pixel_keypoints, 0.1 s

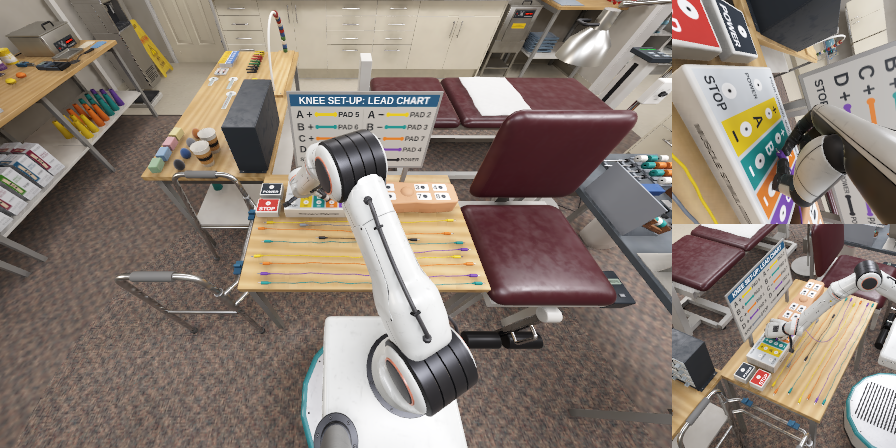R -39 -135 1071, 48 37 80, -29 -79 54, 0, tips 24 52 154, 26 80 157, 9 64 89, -14 61 80, -31 59 72. Base. Head 0 54. Camera 864, 0 -58 -81

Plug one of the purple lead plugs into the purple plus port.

R474435505490458505489453505t501510496i502489494m500500501r500500500l501500500 B500500500
